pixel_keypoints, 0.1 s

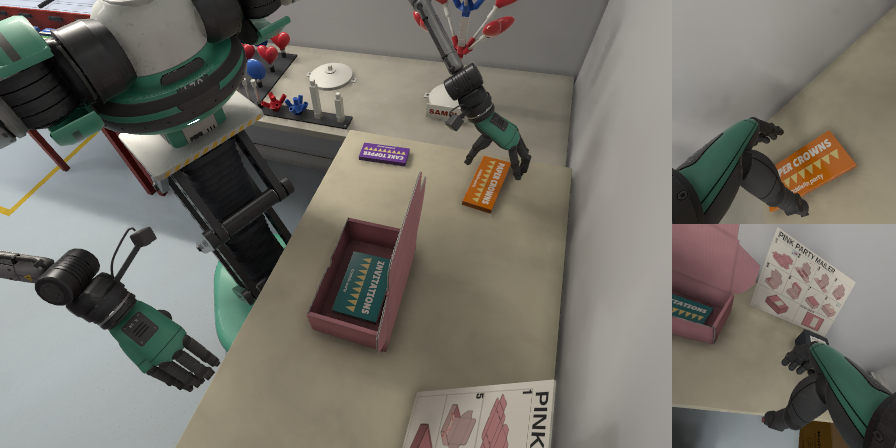R -235 207 661, 21 52 83, 77 43 -47, 73, tips 15 3 124, 21 91 125, 4 91 125, -13 91 122, -28 93 108. L 373 -134 944, 11 61 78, -87 -32 38, 96, tips 15 12 123, 21 -106 124, 4 -107 125, -13 -107 122, -28 -104 102. Base. Camera 773, -11 -60 -79

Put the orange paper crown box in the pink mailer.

R316651500344662498375708502t500500500i500500500m500500500r500500500l500500500 L663364517630412514676431517t500492502i500504501m500505500r500503500l500503501 B500500500
